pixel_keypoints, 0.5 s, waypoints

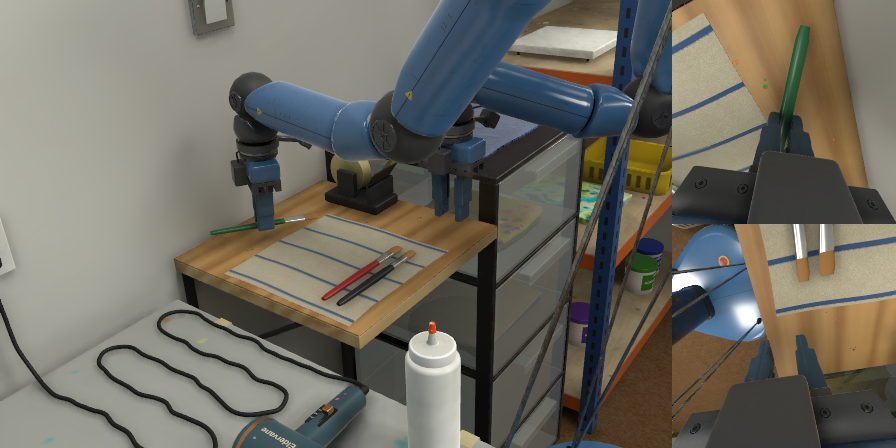R 187 -24 1170, 7 90 44, -76 -24 60, 28. L -124 -7 1250, 3 87 49, -31 -45 84, 13. Base. Camera 579, -7 -89 -44

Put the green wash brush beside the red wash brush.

R614372500 L456410466465505460457512471 B500500500
